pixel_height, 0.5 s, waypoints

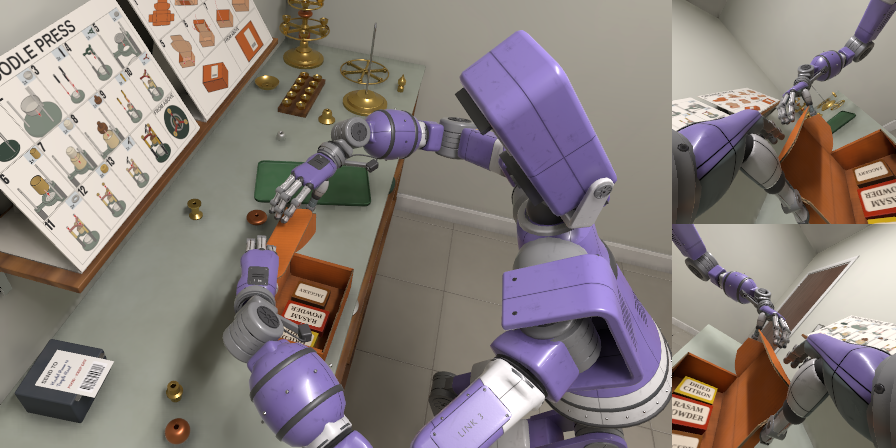R -22 776 821, -39 82 -42, -45 -56 -70, 96, tips 14 -11 123, 21 100 125, 4 101 125, -13 102 121. L -73 776 649, -10 82 56, 0 56 -83, 96, tips 14 14 122, 21 -100 125, 4 -102 125, -12 -101 121. Base. Camera 1000, 6 69 72, 100 -8 0

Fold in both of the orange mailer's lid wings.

R295210222486530504442t502544501i499479503m500491501r500495500 L259280223513471496447t501458505i499521503m500510501r500505500 B500500500
